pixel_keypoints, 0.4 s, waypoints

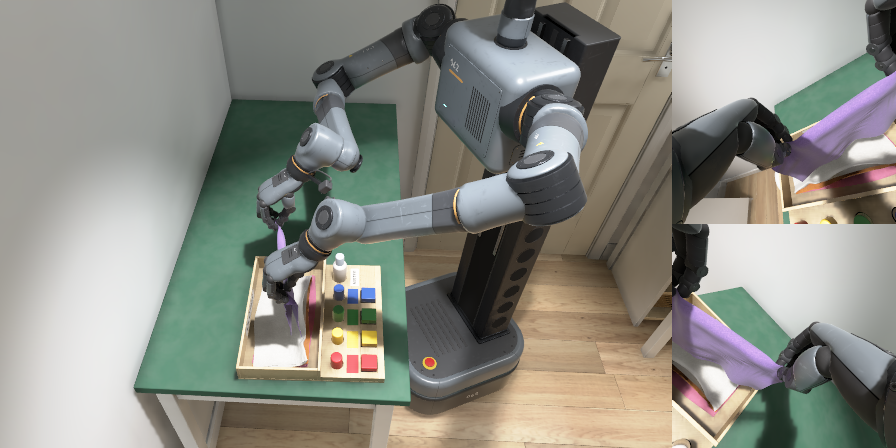R -130 -4 1199, 1 70 72, -98 14 -12, 0, tips 16 46 120, 24 58 124, 6 57 124, -13 52 121. L -101 128 1071, 0 69 73, 98 -13 12, 0, tips 17 -46 120, 25 -59 124, 6 -57 124, -13 -54 121. Base. Camera 1051, 0 -69 -72

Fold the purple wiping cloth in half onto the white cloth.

R438436501447495501438497501t505524487i499483492m500490495r500500500 L446534500455590500445592500t505476487i498518492m500508496r500500500 B500500499
